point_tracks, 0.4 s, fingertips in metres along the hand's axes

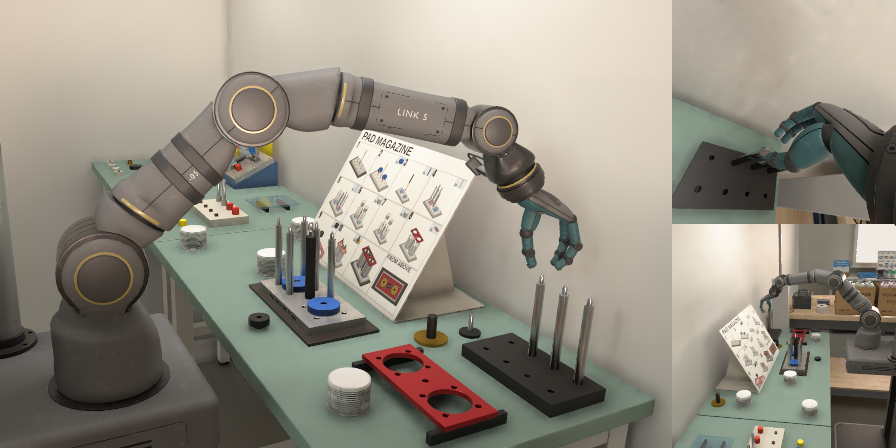R 300 52 965, -3 96 28, 100 1 8, 24, tips 13 21 105, 20 57 105, 6 58 105. Base. Camera 1340, 3 -96 -29
0: (554.2, 177.5, 0.931)
1: (529.2, 259.3, 0.963)
2: (558.7, 259.3, 0.967)
3 thumb: (0.013, 0.021, 0.105)
4 index: (0.020, 0.057, 0.105)
5 middle: (0.006, 0.058, 0.105)
base: (0.000, 0.000, 0.000)

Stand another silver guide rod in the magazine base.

0: (551.7, 193.6, 0.936)
1: (526.9, 274.2, 0.969)
2: (556.5, 274.1, 0.973)
3 thumb: (0.013, 0.020, 0.105)
4 index: (0.020, 0.058, 0.105)
5 middle: (0.006, 0.058, 0.106)
